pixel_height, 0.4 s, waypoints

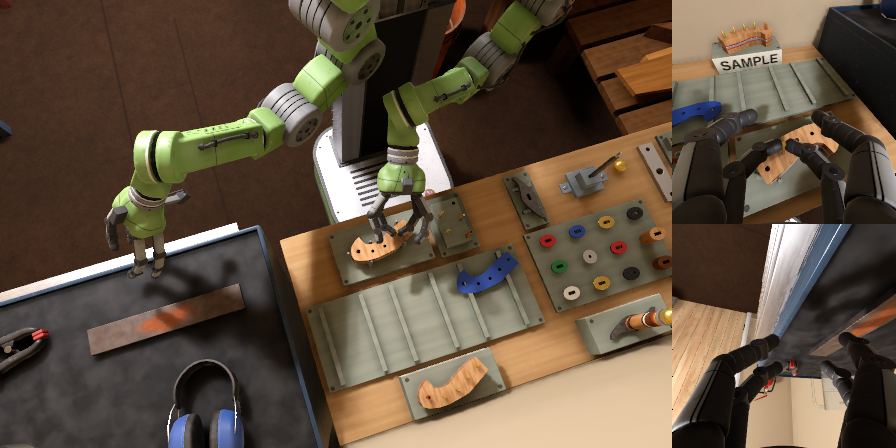R -397 915 232, -49 79 -37, 61 0 -80, 65, tips 18 -12 146, 18 69 147, -18 52 147, -18 -9 146. L 119 988 276, -2 59 -81, -100 -1 2, 60, tips 18 38 147, 18 -38 147, -18 -8 144, -18 8 144. Base. Camera 1082, -1 96 29, 100 1 0

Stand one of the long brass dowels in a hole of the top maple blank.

R126246167500500500499t499500500i500500500m500500500r500500500 L397234088500500500499t500500500i500500500m500512494r500488494 B500500500
